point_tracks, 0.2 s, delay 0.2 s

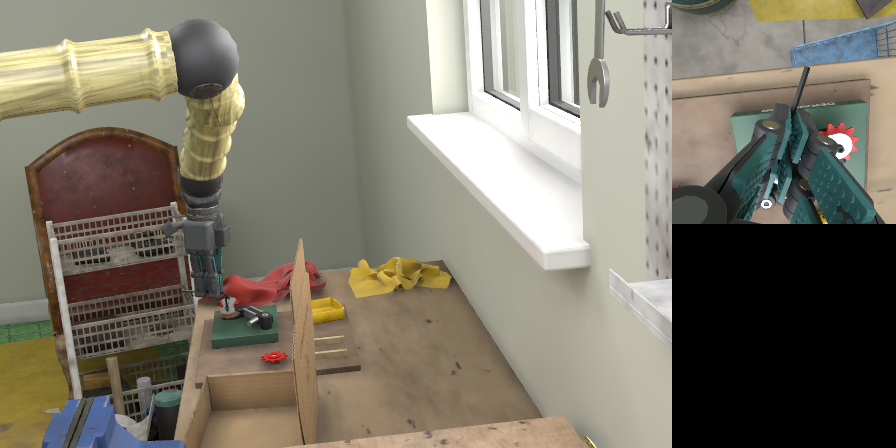R -252 127 2010, 4 96 29, 31 -28 91, 3. Base. Camera 720, -9 -96 -25
0: (203.4, 229.3, 1.976)
1: (205.3, 289.3, 2.000)
2: (210.2, 285.4, 2.021)
base: (0.000, 0.000, 0.000)

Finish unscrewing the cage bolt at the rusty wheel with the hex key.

0: (203.8, 231.7, 1.957)
1: (208.3, 292.6, 1.977)
2: (205.1, 289.8, 1.994)
